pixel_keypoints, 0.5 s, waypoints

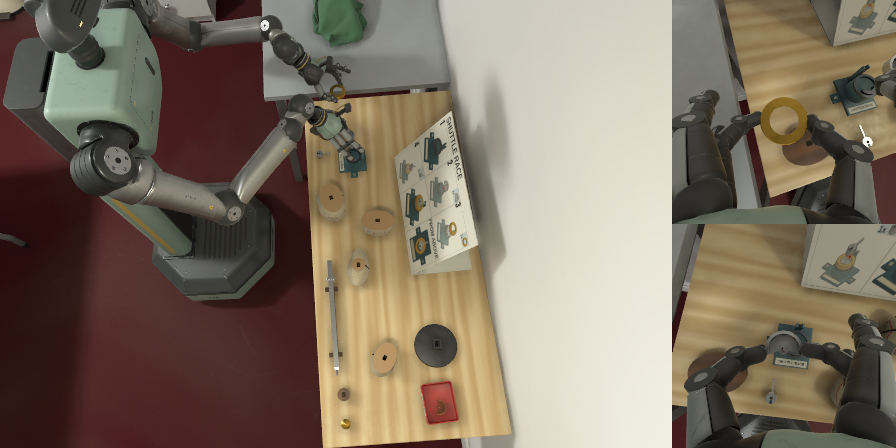R 42 -288 1618, 61 21 77, 27 86 -44, 35, tips 0 -28 129, 23 78 145, 0 25 131, -23 78 145. L 2 -448 1681, 68 42 60, -27 90 -33, 46, tips 0 33 144, 23 -78 145, 0 -31 146, -23 -78 145. Base. Camera 1548, -4 -35 -94

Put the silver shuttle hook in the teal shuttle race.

R492357513513370509515385514t500508497i500500500m500486494r500500500 L474268500498310501502292499t500468488i500500500m500547477r500500500
